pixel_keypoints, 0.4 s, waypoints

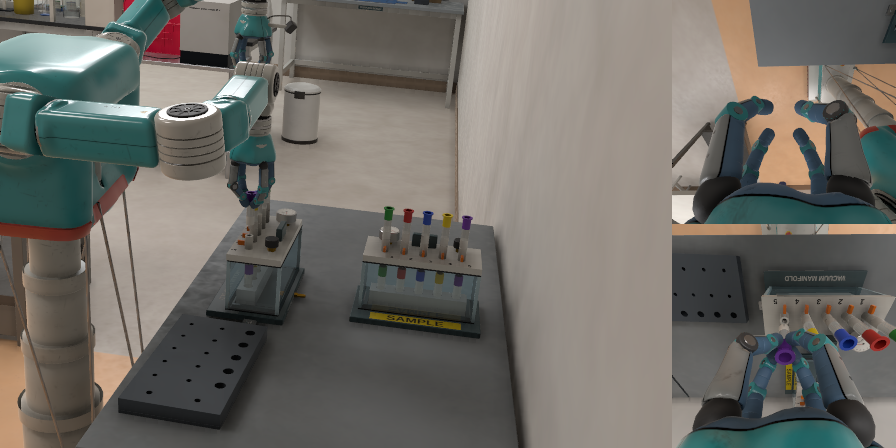R -153 -43 1533, -8 93 35, 79 -16 59, 9, tips 0 -10 122, 11 0 123, 0 11 123, -10 0 123. L -197 -361 1990, -9 93 35, 59 33 -74, 36, tips 0 25 123, 25 0 123, 0 -25 123, -25 0 123. Base. Camera 1555, 8 -93 -36

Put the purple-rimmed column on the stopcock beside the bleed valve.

R418369500410466502419463499t500519488i470500476m500470477r529501478 L418190500420271501410265499t500500500i500500500m500500500r500500500 B500500500
